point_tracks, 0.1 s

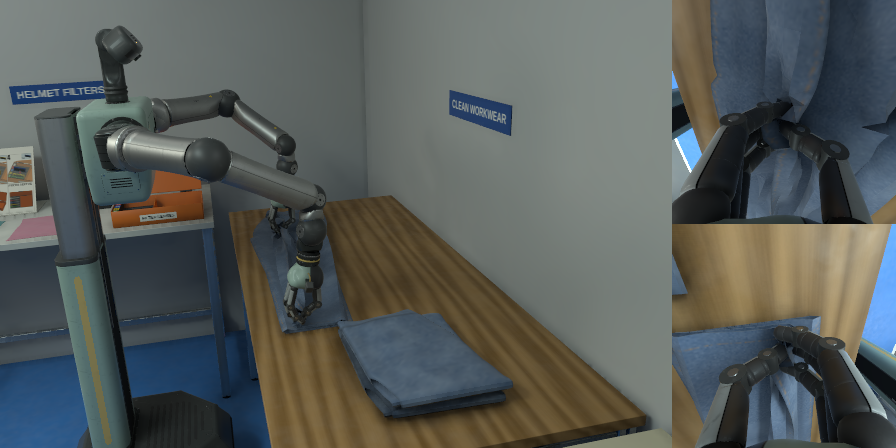R -91 237 1589, -13 95 28, -97 -6 -24, 0, tips 0 -3 142, 23 -2 142, 0 13 147, -23 0 143. L -202 18 2244, -12 95 28, 97 5 24, 0, tips 0 3 141, 23 -1 143, 0 -14 147, -23 -3 143. Base. Camera 1558, -5 -95 -32
0: (305.2, 271.6, 1.555)
1: (303.6, 314.8, 1.591)
2: (296.1, 314.6, 1.586)
3: (0.000, -0.003, 0.142)
4: (0.023, -0.002, 0.142)
5: (0.000, 0.013, 0.147)
6: (-0.023, 0.000, 0.143)
10: (282.9, 196.4, 2.211)
11: (282.4, 228.1, 2.247)
12: (277.0, 227.8, 2.242)
13: (0.000, 0.003, 0.141)
14: (0.023, -0.001, 0.143)
15: (0.000, -0.014, 0.147)
16: (-0.023, -0.003, 0.143)
base: (0.000, 0.000, 0.000)

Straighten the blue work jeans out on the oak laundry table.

0: (300.6, 268.9, 1.550)
1: (303.1, 312.0, 1.588)
2: (295.4, 312.4, 1.583)
3: (0.000, 0.009, 0.134)
5: (0.000, -0.003, 0.141)
6: (-0.023, -0.003, 0.142)
10: (279.0, 193.5, 2.205)
11: (281.4, 225.2, 2.243)
12: (275.9, 225.4, 2.239)
13: (0.000, -0.009, 0.134)
14: (0.023, 0.000, 0.142)
15: (0.000, 0.001, 0.141)
16: (-0.023, 0.000, 0.142)
